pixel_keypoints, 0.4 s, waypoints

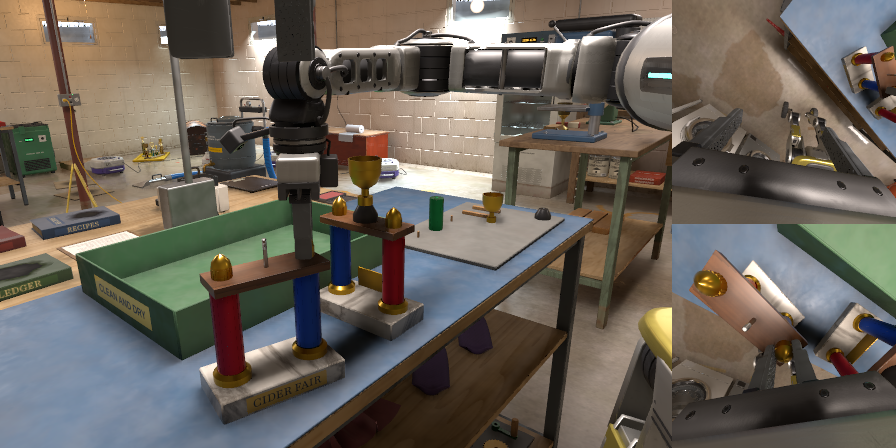R -41 26 626, 2 95 30, -1 -30 95, 23. L -35 -87 223, 3 95 30, 19 -30 93, 110. Base. Camera 1245, -3 -95 -30

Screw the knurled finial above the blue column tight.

R462389499454534516479524484 B500500500
